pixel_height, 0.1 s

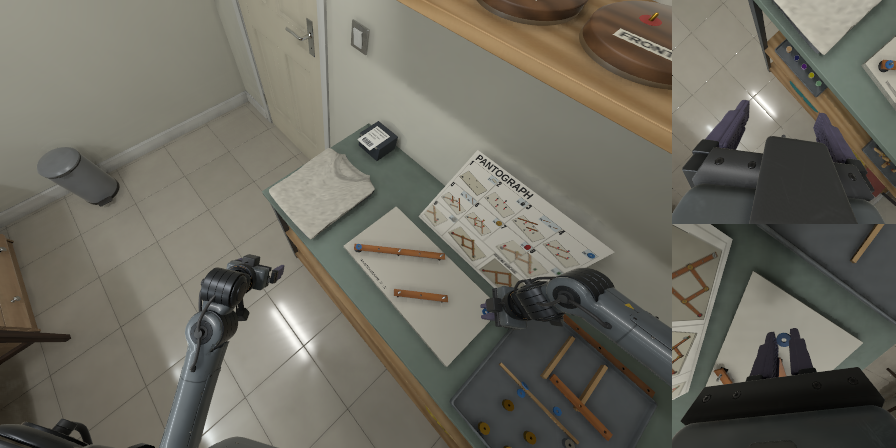R 434 762 85, 0 100 0, -17 0 -99, 19. L -207 700 201, 9 88 46, 98 2 -22, 94. Base. Camera 864, 0 90 43, 100 0 0

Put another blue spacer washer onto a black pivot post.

R470298102500499500498 L262265163 B500500500
